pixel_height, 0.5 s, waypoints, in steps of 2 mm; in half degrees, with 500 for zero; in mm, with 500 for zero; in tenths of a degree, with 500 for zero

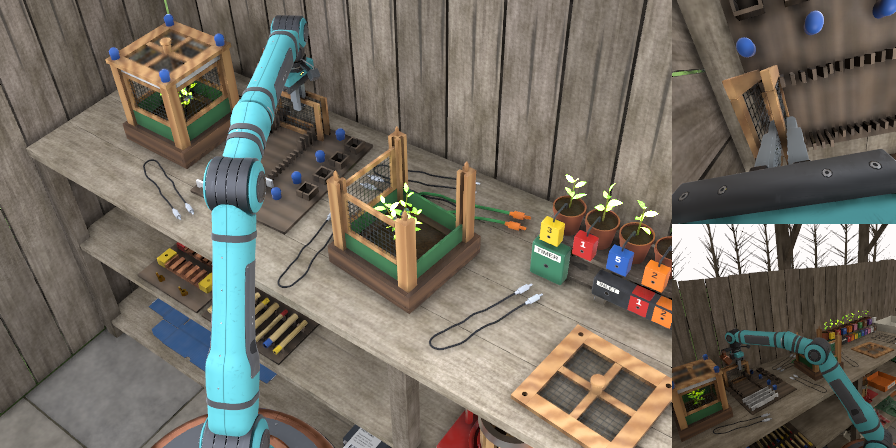R -215 1337 1900, 0 100 0, -58 0 -82, 9. Base. Camera 2298, -6 69 73, 100 9 0

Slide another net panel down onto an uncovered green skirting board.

R297093496500500500491 B500500500
